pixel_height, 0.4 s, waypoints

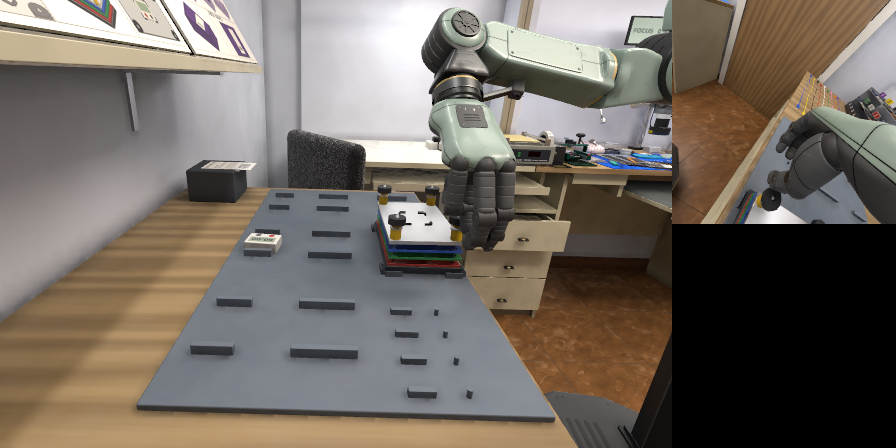R 184 182 473, 0 100 0, 1 0 -100, 32, tips 23 32 149, 31 83 150, 8 84 150, -13 48 80. Base. Camera 281, 1 36 93, 100 -3 0

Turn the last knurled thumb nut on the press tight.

R453219099500500500503t493496500i500500500m500500500r500500500 B500500500
